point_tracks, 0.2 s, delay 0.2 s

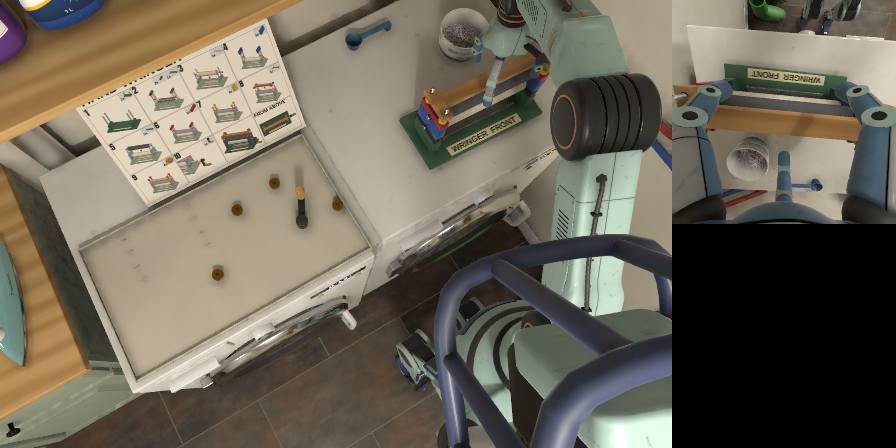R 340 -308 1054, 12 46 88, -99 10 8, 124, tips 0 -71 147, 61 35 147, -60 35 147. Base. Camera 1125, 0 -29 -96
0: (509.3, 29.0, 0.948)
1: (534.1, 70.6, 1.048)
2: (463.6, 79.2, 1.060)
3: (0.000, -0.071, 0.147)
4: (0.061, 0.035, 0.147)
5: (-0.060, 0.035, 0.147)
base: (0.000, 0.000, 0.000)

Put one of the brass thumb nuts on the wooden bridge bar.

0: (502.5, 24.9, 0.905)
1: (520.2, 66.9, 1.010)
2: (462.9, 78.2, 1.013)
3: (0.000, -0.060, 0.147)
4: (0.045, 0.026, 0.147)
5: (-0.044, 0.026, 0.146)
